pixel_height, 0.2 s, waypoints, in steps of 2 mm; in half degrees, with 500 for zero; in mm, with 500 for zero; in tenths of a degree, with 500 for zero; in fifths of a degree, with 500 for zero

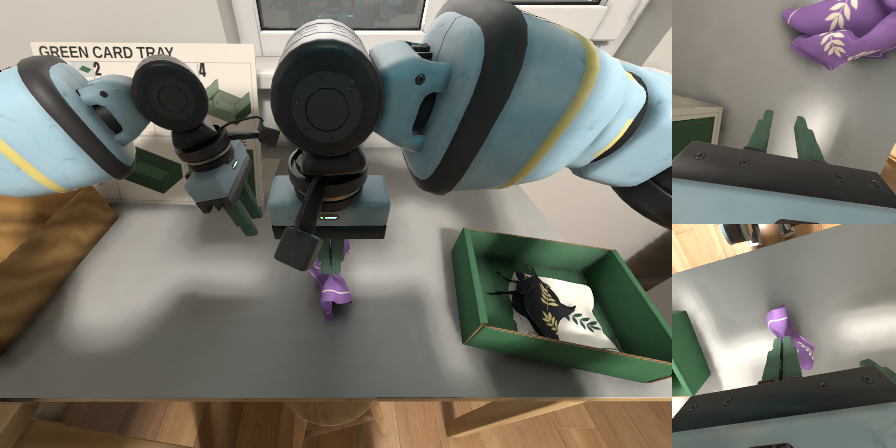R -6 269 193, 0 100 1, -100 0 0, 2. L -143 306 307, 21 98 0, 1 -1 -100, 31. Base. Head 0 46. Camera 1148, 0 72 70, 100 0 0

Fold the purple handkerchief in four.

R330260440502499500502 L249226421500499500500 B500500500
